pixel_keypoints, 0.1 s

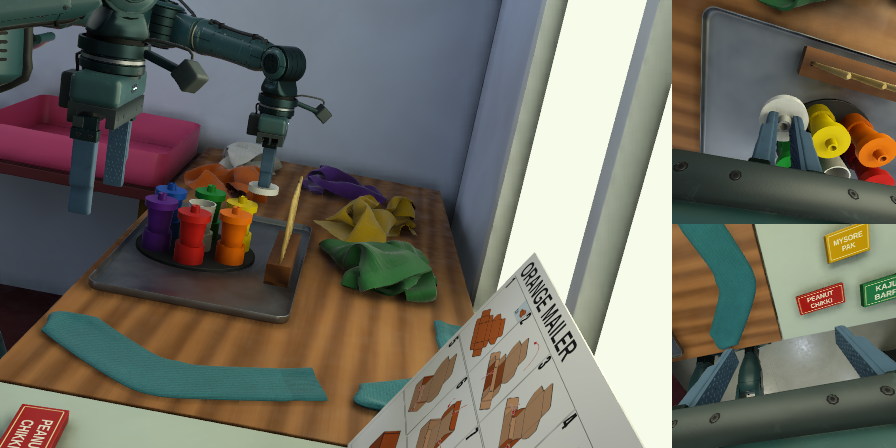R -243 -38 934, -18 95 27, -4 27 -96, 110. L -127 -81 1638, -18 95 27, -1 27 -96, 15. Base. Camera 1292, 18 -95 -27

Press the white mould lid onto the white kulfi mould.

R277270500 L421320473410422478411419470 B500500500
